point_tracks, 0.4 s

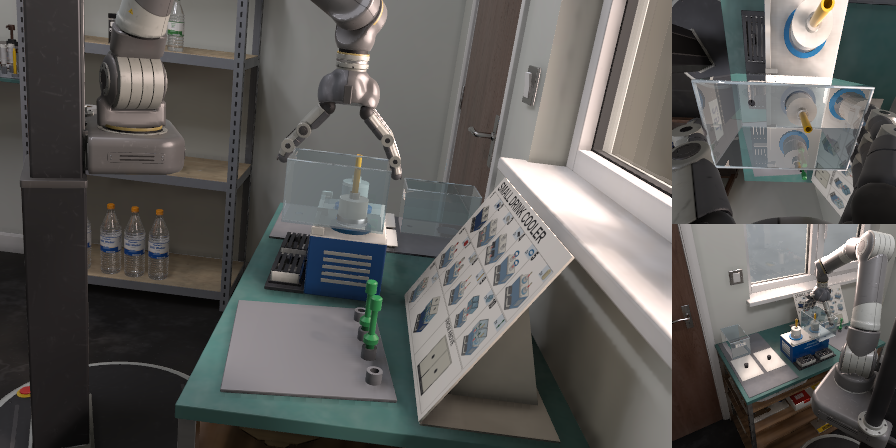R 10 -115 1194, -10 95 31, 99 12 -3, 152, tips 0 -109 165, 30 104 170, 0 104 169, -30 104 169. Base. Camera 507, 11 -95 -31
0: (347.1, 98.7, 1.157)
1: (295.0, 157.2, 1.197)
2: (385.4, 167.8, 1.192)
3: (0.000, -0.109, 0.165)
4: (0.030, 0.104, 0.170)
5: (0.000, 0.104, 0.169)
6: (-0.030, 0.104, 0.169)
base: (0.000, 0.000, 0.000)

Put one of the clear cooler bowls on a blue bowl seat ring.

0: (346.1, 100.5, 1.156)
1: (294.0, 159.1, 1.196)
2: (384.5, 169.6, 1.191)
3: (0.000, -0.084, 0.177)
4: (0.030, 0.088, 0.177)
5: (0.000, 0.095, 0.174)
6: (-0.030, 0.089, 0.176)
